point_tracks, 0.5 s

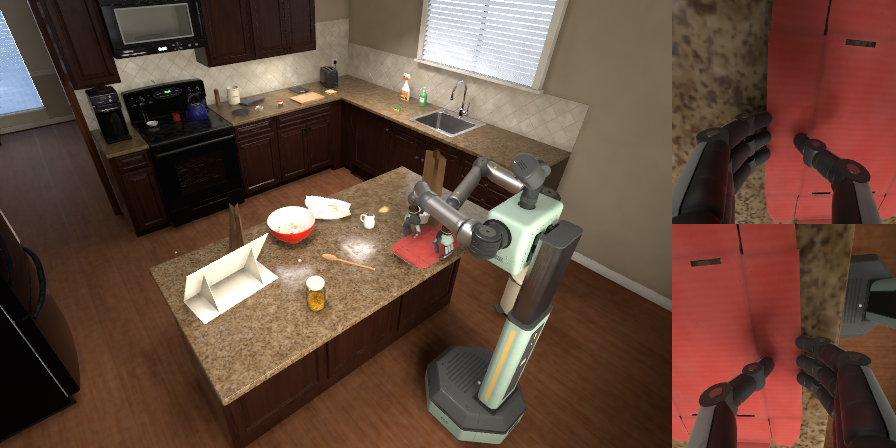R 567 156 2108, -4 78 63, 64 50 -58, 23, tips 0 -20 145, 23 21 147, 0 21 147, -23 21 147. L 436 59 2241, 4 84 55, 63 40 -66, 24, tips 0 20 145, 23 -22 147, 0 -22 147, -23 -22 147. Base. Camera 2303, 0 -81 -59
0: (444.3, 234.9, 2.033)
1: (436.3, 249.5, 2.121)
2: (442.6, 253.9, 2.096)
3: (0.000, -0.020, 0.145)
4: (0.023, 0.021, 0.147)
5: (0.000, 0.021, 0.147)
6: (-0.023, 0.021, 0.147)
10: (412.1, 215.6, 2.176)
11: (413.6, 234.8, 2.227)
12: (407.8, 231.6, 2.256)
13: (0.000, 0.020, 0.145)
14: (0.023, -0.022, 0.147)
15: (0.000, -0.022, 0.147)
16: (-0.023, -0.022, 0.147)
base: (0.000, 0.000, 0.000)

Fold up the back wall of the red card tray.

0: (441.3, 232.0, 2.042)
1: (436.6, 248.9, 2.118)
2: (440.8, 251.2, 2.100)
4: (0.023, 0.010, 0.145)
5: (0.000, 0.010, 0.144)
6: (-0.023, 0.011, 0.145)
10: (415.3, 216.2, 2.157)
11: (413.7, 233.9, 2.224)
12: (410.2, 231.6, 2.240)
13: (0.000, 0.019, 0.145)
14: (0.023, -0.009, 0.143)
15: (0.000, -0.010, 0.144)
16: (-0.023, -0.010, 0.143)
